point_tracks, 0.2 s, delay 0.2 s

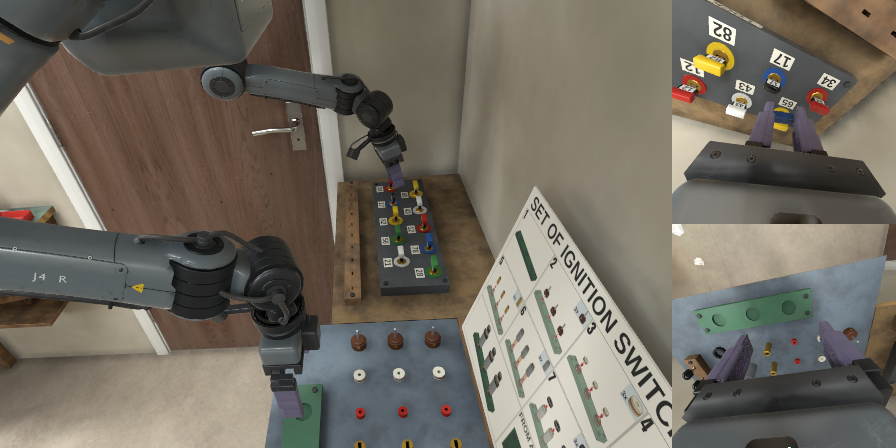R -59 224 626, 10 80 59, 2 -60 80, 94. L 160 -119 1129, 33 72 60, -21 -57 80, 28. Base. Camera 652, -10 -80 -59
0: (280.9, 321.1, 0.555)
1: (291.1, 412.0, 0.580)
2: (298.5, 343.2, 0.672)
10: (383.4, 140.1, 1.057)
11: (392.5, 173.8, 1.148)
12: (398.3, 182.6, 1.110)
base: (0.000, 0.000, 0.000)

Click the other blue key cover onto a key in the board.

0: (280.9, 321.2, 0.554)
1: (291.3, 412.1, 0.580)
2: (298.6, 343.3, 0.671)
10: (374.8, 146.7, 1.049)
11: (387.6, 184.1, 1.123)
12: (388.2, 188.1, 1.107)
